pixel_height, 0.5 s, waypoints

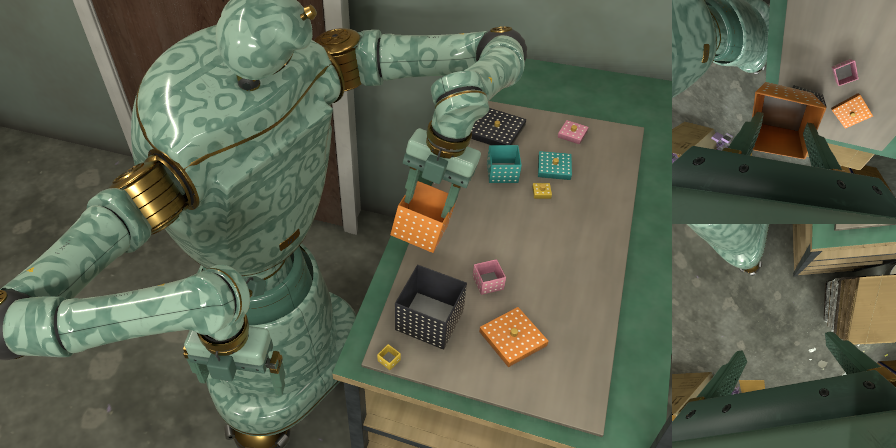R -207 932 530, 0 100 0, 98 0 -21, 110. L 98 874 825, -20 97 -9, 89 15 -43, 57. Camera 1121, -5 74 67, 100 7 0

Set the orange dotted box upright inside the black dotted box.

R240379189 L424202254507505480504
